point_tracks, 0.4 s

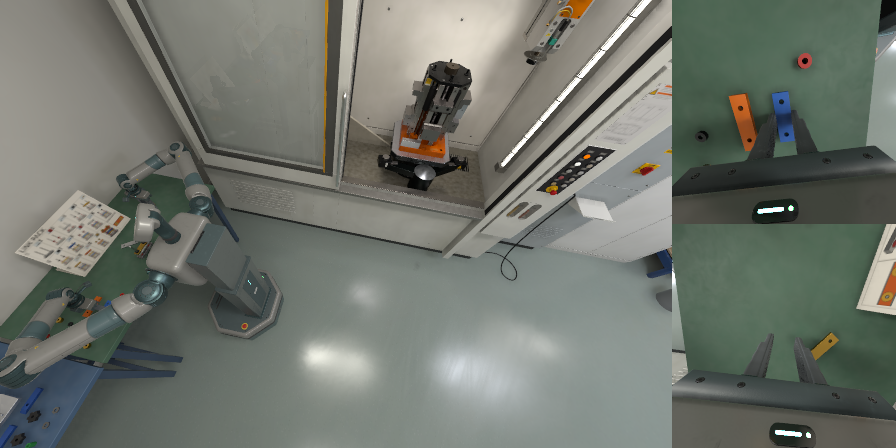R -1232 -109 1616, -6 52 85, -98 -19 5, 39. L -1282 469 1331, -5 52 85, 98 20 -6, 27. Base. Camera 1460, 5 -52 -85
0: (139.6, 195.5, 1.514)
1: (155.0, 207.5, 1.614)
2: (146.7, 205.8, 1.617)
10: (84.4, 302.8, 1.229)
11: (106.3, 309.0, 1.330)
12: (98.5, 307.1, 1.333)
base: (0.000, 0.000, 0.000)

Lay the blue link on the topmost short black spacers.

0: (139.5, 195.6, 1.513)
1: (155.0, 207.5, 1.614)
2: (146.7, 205.9, 1.617)
10: (82.4, 289.1, 1.216)
11: (103.7, 296.1, 1.317)
12: (97.9, 294.7, 1.319)
